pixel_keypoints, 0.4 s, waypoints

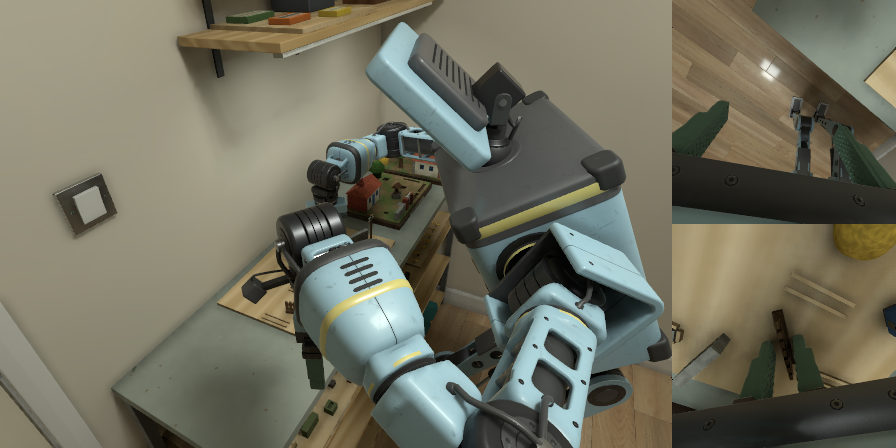R -22 39 1198, 5 82 56, -98 14 -13, 20. L -21 187 615, 5 83 55, 9 -56 83, 110. Base. Camera 741, -4 -83 -56

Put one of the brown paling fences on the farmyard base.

R489470503 B500500500
